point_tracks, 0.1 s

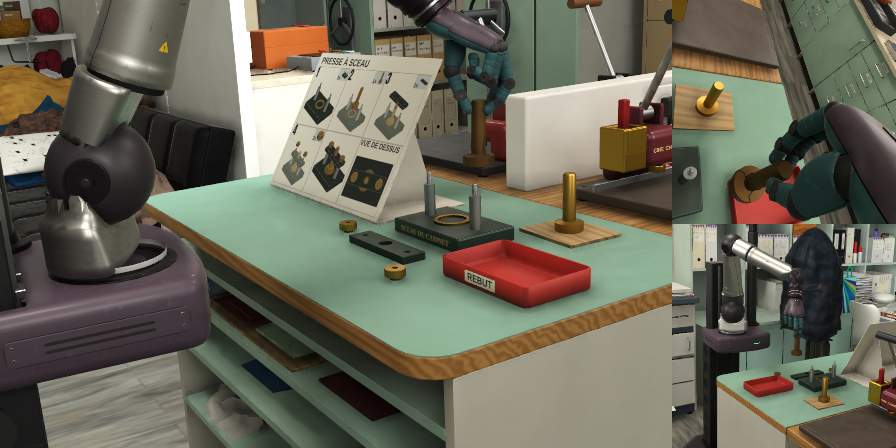R 196 -164 1141, 7 96 27, 99 -3 -14, 12, tips 15 33 124, 24 59 125, 6 60 125, -10 43 56, -22 42 51. Camera 382, -7 -96 -27
0: (474.9, 14.5, 1.109)
1: (465.4, 104.5, 1.143)
2: (488.6, 103.3, 1.139)
3: (0.015, 0.033, 0.124)
4: (0.024, 0.059, 0.125)
5: (0.006, 0.060, 0.125)
6: (-0.010, 0.043, 0.056)
7: (-0.022, 0.042, 0.051)

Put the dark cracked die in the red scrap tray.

0: (497.8, 34.2, 1.046)
1: (492.3, 128.3, 1.081)
2: (507.1, 128.5, 1.071)
3: (0.017, 0.051, 0.117)
4: (0.022, 0.049, 0.121)
5: (0.006, 0.051, 0.120)
